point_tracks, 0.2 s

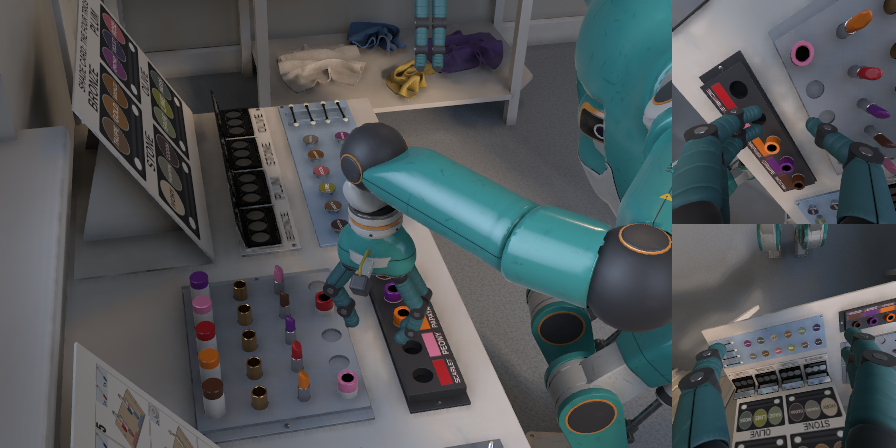R 124 -262 1282, 0 80 60, 0 60 -80, 126, tips 0 -75 146, 12 74 147, -12 74 147. L 51 117 1106, 4 80 60, -94 -16 29, 48, tips 0 33 146, 12 -32 147, -12 -32 147. Camera 816, 0 -80 -60
0: (429.5, -49.3, 1.210)
1: (419.7, 12.9, 1.341)
2: (428.3, 58.9, 1.224)
3: (0.000, -0.075, 0.146)
4: (0.012, 0.074, 0.147)
5: (-0.012, 0.074, 0.147)
10: (375.3, 241.7, 1.034)
11: (350.3, 315.2, 1.115)
12: (404.3, 326.1, 1.096)
13: (0.000, 0.033, 0.146)
14: (0.012, -0.032, 0.147)
15: (-0.012, -0.032, 0.147)

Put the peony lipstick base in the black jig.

0: (429.4, -49.2, 1.210)
1: (419.7, 13.0, 1.341)
2: (428.3, 58.9, 1.224)
10: (357.9, 259.0, 1.005)
11: (332.9, 333.5, 1.086)
12: (388.1, 345.2, 1.066)
14: (0.012, -0.031, 0.146)
15: (-0.012, -0.031, 0.147)
